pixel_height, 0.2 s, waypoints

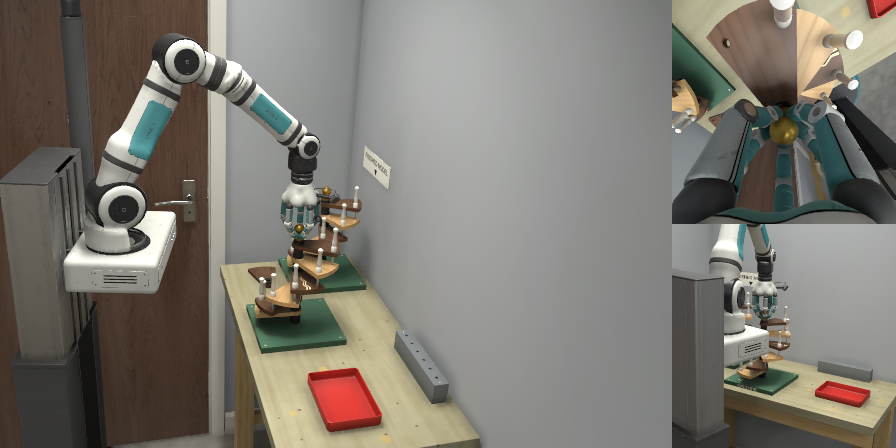R -52 732 1702, 0 100 0, -95 0 -30, 15, tips 0 -16 146, 16 -4 146, 9 13 145, -9 12 146, -15 -4 146. Base. Camera 1017, 3 38 92, 100 -7 0

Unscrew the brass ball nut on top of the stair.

R298231285501497499506t500526482i461507467m479470470r524471468l535513470 B500500500
